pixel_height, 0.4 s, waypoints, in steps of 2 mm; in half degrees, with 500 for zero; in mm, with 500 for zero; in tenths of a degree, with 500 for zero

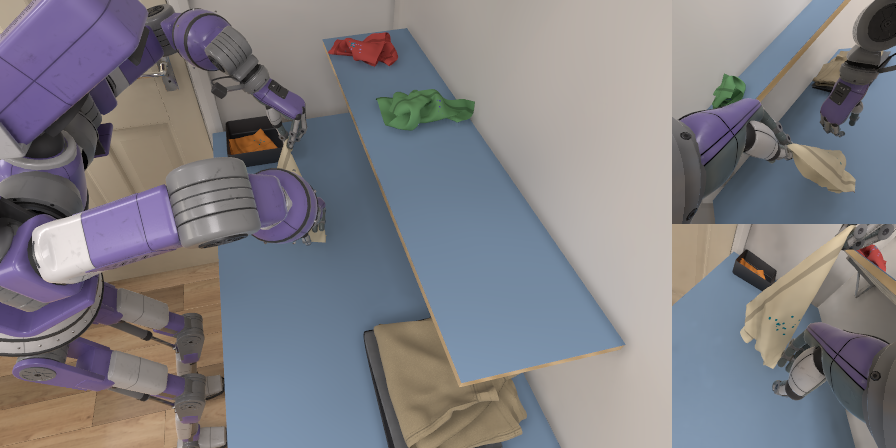R -85 782 636, 5 100 -1, 9 0 100, 23, tips 15 28 124, 21 66 125, 4 66 126, -13 66 122. L -122 618 770, 0 100 0, -98 0 20, 0, tips 14 -41 126, 23 -51 126, 4 -50 126, -13 -47 122. Base. Camera 1700, -2 76 65, 100 3 0

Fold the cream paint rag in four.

R308234459500500500501t500500500i499501500m500500500r500500500 L288140542t502480493i497511495m500507497r500500500 B500500500
